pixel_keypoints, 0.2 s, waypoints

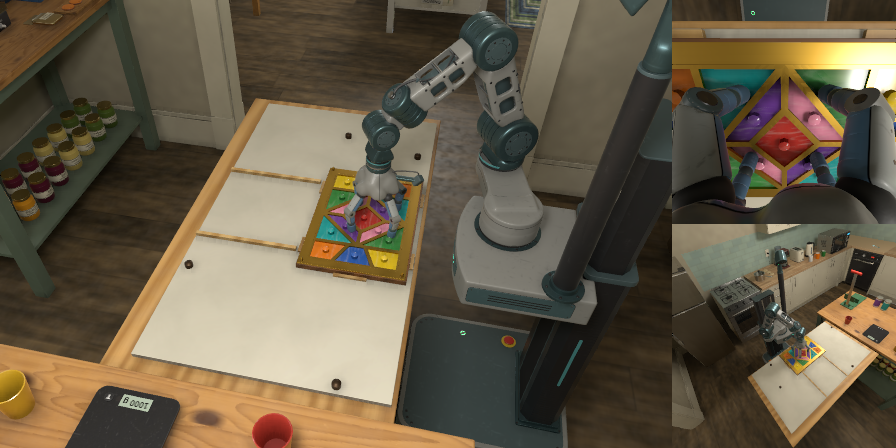R 99 -20 1459, 0 72 70, -84 38 -39, 119, tips 0 -69 157, 69 0 158, 0 69 158, -69 0 158. Base. Camera 1894, 0 -72 -70

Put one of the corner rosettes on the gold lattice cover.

R540431499560470500514502498t500499500i500500500m500500500r500500500 B500500500
